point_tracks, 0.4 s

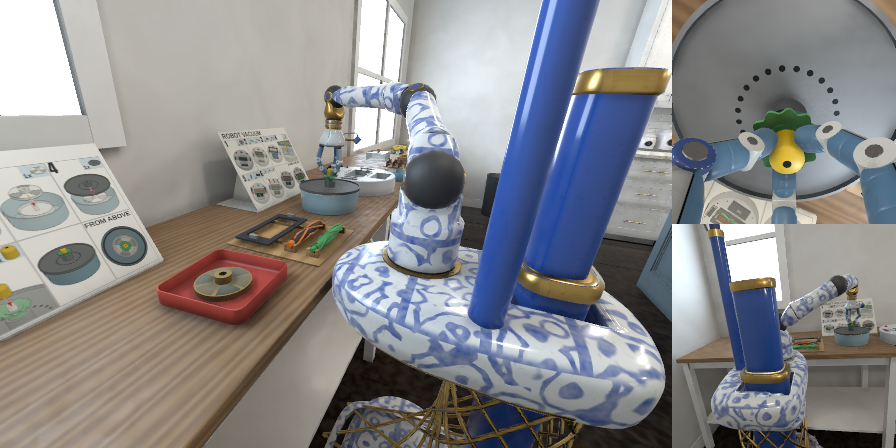R -19 -197 1111, -6 93 36, -39 31 -87, 17, tips 0 -14 145, 15 8 145, -16 9 145. Base. Camera 360, 4 -93 -36
0: (331.9, 136.2, 1.068)
1: (331.9, 169.0, 1.127)
2: (327.9, 170.6, 1.095)
3: (0.000, -0.014, 0.145)
4: (0.015, 0.008, 0.145)
5: (-0.016, 0.009, 0.145)
base: (0.000, 0.000, 0.000)

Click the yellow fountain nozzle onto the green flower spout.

0: (331.8, 137.6, 1.069)
1: (331.1, 170.6, 1.122)
2: (328.7, 171.6, 1.102)
3: (0.000, 0.004, 0.135)
4: (-0.009, -0.005, 0.130)
5: (0.009, -0.003, 0.130)
